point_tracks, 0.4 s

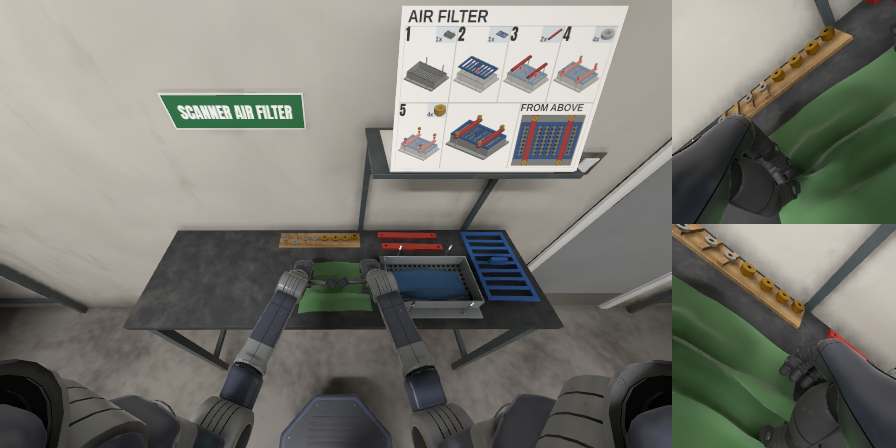R 99 200 845, -3 61 79, 0 -79 61, 61, tips 15 9 125, 21 85 125, 4 85 126, -13 85 122, -28 87 109. L -94 204 849, 3 62 79, 0 79 -62, 0, tips 16 -32 124, 20 -46 124, 4 -46 125, -13 -47 122, -28 -49 109. Base. Head 0 49. Camera 789, 0 -66 -75
0: (367.6, 263.0, 0.750)
1: (363.7, 290.1, 0.820)
2: (362.1, 268.8, 0.870)
3: (0.015, 0.009, 0.125)
4: (0.021, 0.085, 0.125)
5: (0.004, 0.085, 0.126)
6: (-0.013, 0.085, 0.122)
7: (-0.028, 0.087, 0.109)
10: (304.4, 263.7, 0.755)
11: (308.6, 282.4, 0.843)
12: (309.0, 277.2, 0.856)
13: (0.016, -0.032, 0.124)
14: (0.020, -0.046, 0.124)
15: (0.004, -0.046, 0.125)
16: (-0.013, -0.047, 0.122)
17: (-0.028, -0.049, 0.109)
base: (0.000, 0.000, 0.000)
head: (0.001, 0.850)

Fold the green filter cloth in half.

0: (367.7, 265.5, 0.749)
1: (363.4, 290.9, 0.825)
2: (362.0, 269.2, 0.871)
7: (-0.027, 0.087, 0.109)
10: (304.3, 264.1, 0.756)
11: (308.5, 282.8, 0.844)
12: (308.9, 277.6, 0.857)
13: (0.017, -0.045, 0.120)
14: (0.020, -0.039, 0.121)
15: (0.004, -0.042, 0.123)
